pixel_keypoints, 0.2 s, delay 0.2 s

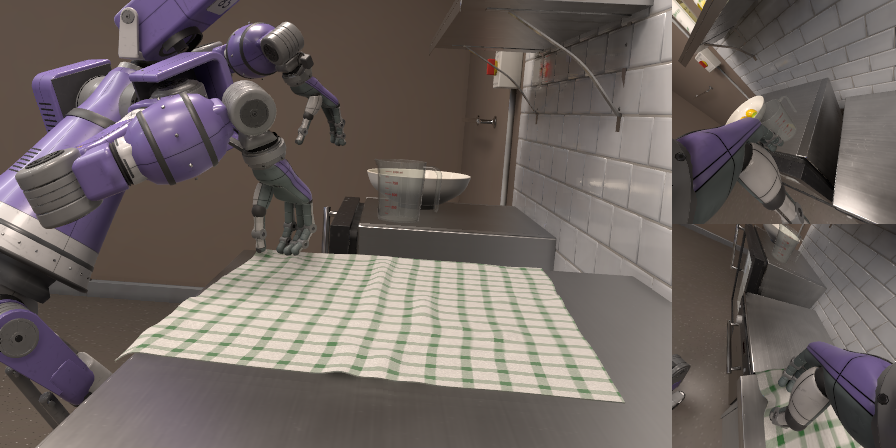R -98 32 1202, -17 99 3, 68 9 73, 31, tips 15 24 124, 21 70 125, 4 71 125, -12 70 122. L -33 -183 1682, -6 99 15, -75 6 -66, 96, tips 15 12 123, 21 -106 124, 4 -106 125, -13 -107 122. Camera 1144, 6 -99 -15

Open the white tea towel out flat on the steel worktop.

R451399493418510483456517502t500486500i501527499m499516500r500512500 L487290500
